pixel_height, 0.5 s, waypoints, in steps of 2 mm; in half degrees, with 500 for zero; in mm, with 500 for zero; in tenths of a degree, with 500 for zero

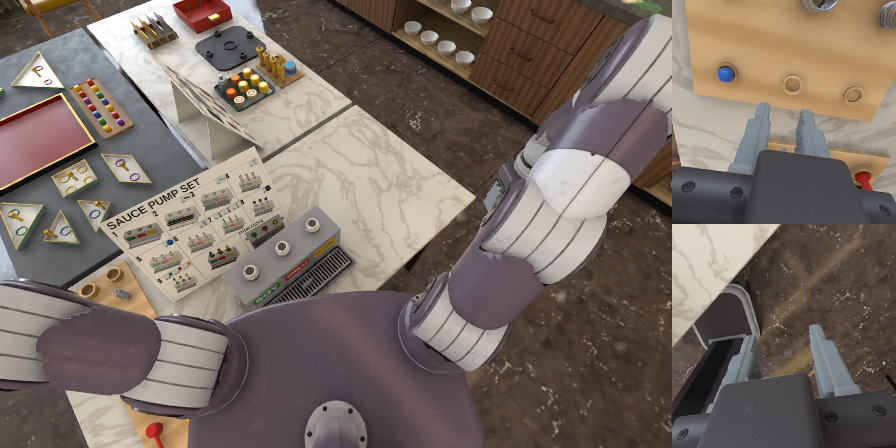R 394 623 388, 0 100 -1, 99 0 16, 48. L -609 841 101, 1 100 0, 76 -1 65, 28. Base. Camera 1693, 0 89 47, 100 0 0

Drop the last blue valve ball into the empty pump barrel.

R500201535 L075355415499500501500 B500500500
